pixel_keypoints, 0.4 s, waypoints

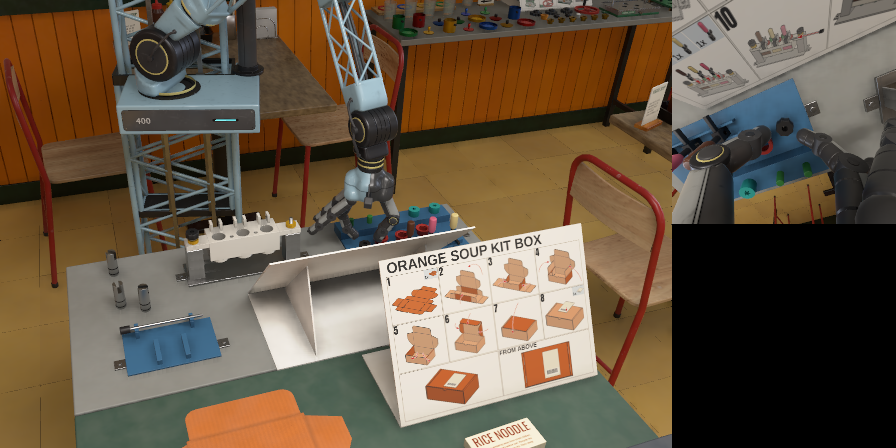R 72 19 1659, -3 83 55, -99 -9 9, 34, tips 0 -30 176, 30 125 157, 0 27 178, -30 120 161. Base. Camera 1786, 3 -83 -55

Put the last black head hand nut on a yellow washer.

R532447501541513500516510501t500500500i500500500m500500501r500505495 B500500500
